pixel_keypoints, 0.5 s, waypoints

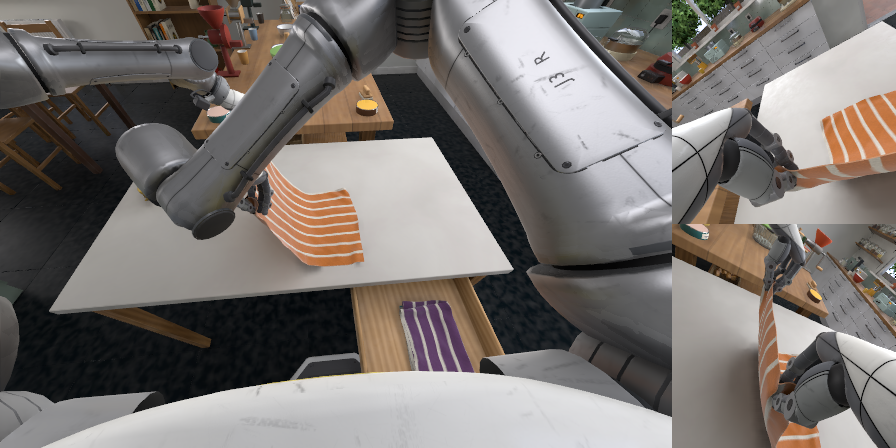R -186 -35 504, 0 60 80, 35 -75 56, 0, tips 19 50 132, 26 60 136, 6 57 134, -11 53 132. L -219 -243 660, 0 60 80, -89 37 -27, 0, tips 18 -47 133, 26 -58 135, 6 -56 135, -11 -52 132. Base. Camera 1414, 0 -60 -80

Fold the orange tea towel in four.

R375418500396485500401476500t501516492i497486494m500494497 L396318501406382499416379503t501483492i497511495m500505497 B500500500
